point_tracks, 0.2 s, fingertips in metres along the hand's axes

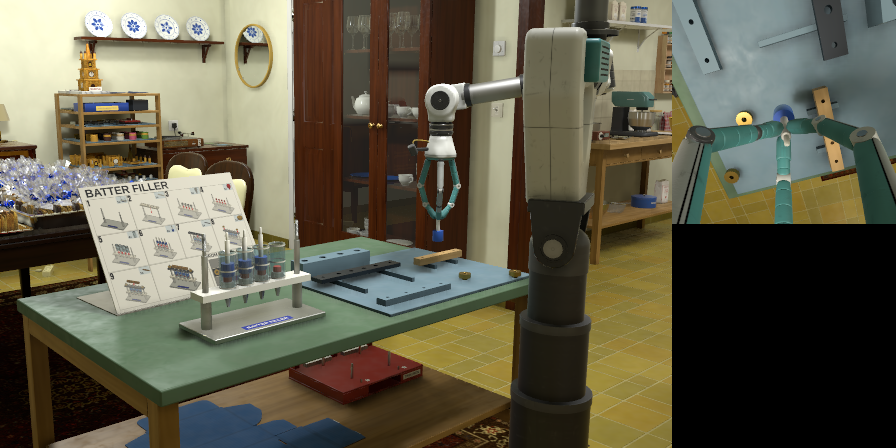R 262 -24 1933, 0 98 21, 9 -21 97, 5, tips 0 -7 199, 9 5 200, -8 4 199. Base. Camera 507, 0 -98 -19
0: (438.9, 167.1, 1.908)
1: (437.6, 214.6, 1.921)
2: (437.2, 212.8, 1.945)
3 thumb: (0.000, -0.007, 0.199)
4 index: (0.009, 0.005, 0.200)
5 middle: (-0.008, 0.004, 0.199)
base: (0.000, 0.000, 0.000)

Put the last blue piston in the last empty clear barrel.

0: (419.2, 160.6, 1.856)
1: (417.9, 209.4, 1.871)
2: (417.8, 207.9, 1.890)
3 thumb: (0.000, 0.000, 0.196)
4 index: (-0.003, -0.002, 0.195)
5 middle: (0.003, 0.000, 0.195)
